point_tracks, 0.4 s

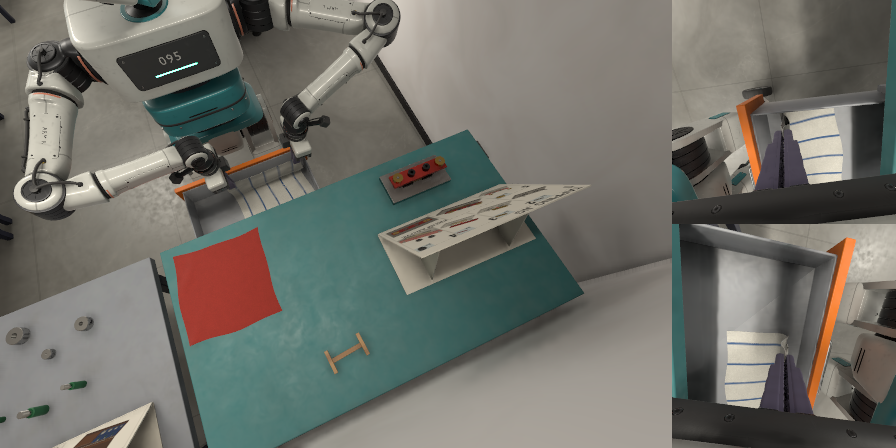R -342 -129 1037, 4 19 98, -40 -90 19, 3. L -134 -218 1065, -12 25 96, 41 89 -19, 3. Base. Camera 1758, -2 -35 -94
0: (214.1, 170.3, 0.919)
1: (230.6, 186.2, 1.035)
2: (228.2, 180.1, 1.039)
10: (294.8, 139.3, 0.950)
11: (296.2, 160.5, 1.063)
12: (293.6, 154.7, 1.067)
base: (0.000, 0.000, 0.000)

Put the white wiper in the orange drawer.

0: (219.9, 181.6, 0.939)
1: (236.2, 197.7, 1.053)
2: (233.9, 191.9, 1.058)
10: (299.2, 150.7, 0.969)
11: (300.8, 172.0, 1.080)
12: (298.3, 166.4, 1.085)
